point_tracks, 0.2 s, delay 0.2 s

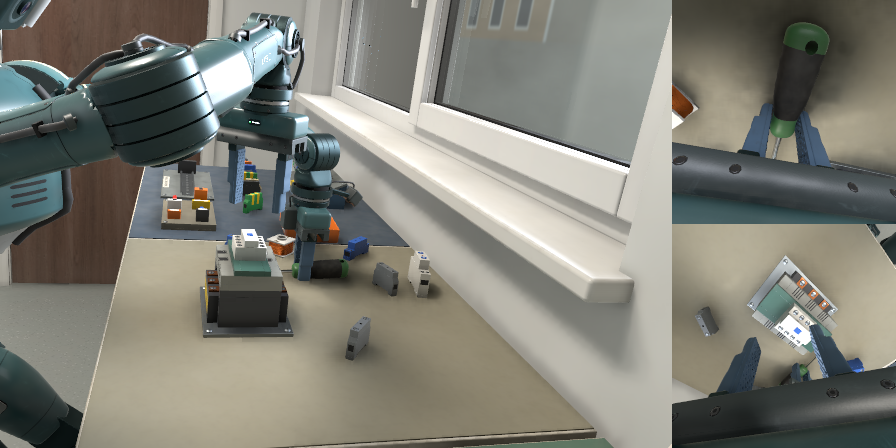R -108 -35 811, -12 95 30, -93 -21 31, 55. L -60 79 1036, -13 95 29, 29 32 -90, 26. Base. Camera 402, 12 -95 -29
0: (263.3, 109.5, 0.776)
1: (280.9, 203.3, 0.800)
2: (232.1, 192.3, 0.823)
10: (309.1, 202.7, 1.001)
11: (304.0, 273.8, 1.015)
12: (297.8, 263.5, 1.057)
base: (0.000, 0.000, 0.000)

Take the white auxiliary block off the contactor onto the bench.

0: (263.6, 110.9, 0.778)
1: (281.8, 203.9, 0.805)
2: (231.5, 193.6, 0.824)
10: (309.7, 197.0, 0.998)
11: (302.7, 265.4, 1.024)
12: (300.0, 261.1, 1.043)
